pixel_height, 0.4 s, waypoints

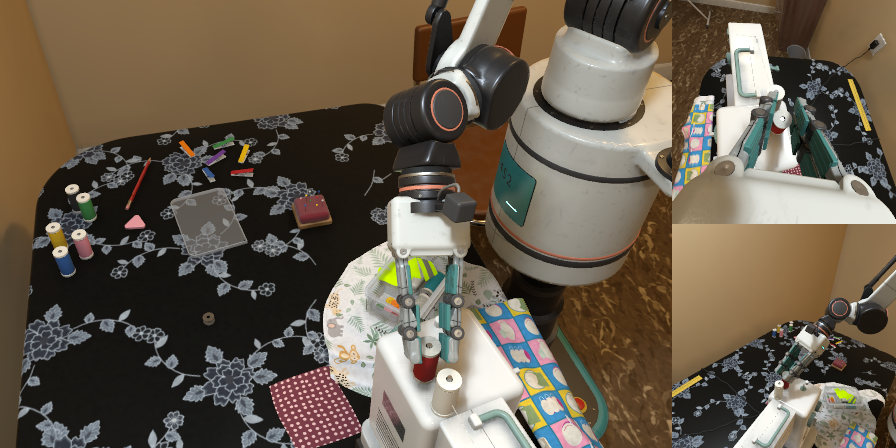R 111 589 416, 2 67 -75, -100 0 -3, 26. Camera 942, 1 70 71, 100 -1 0

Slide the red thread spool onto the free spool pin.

R429341351500500500514
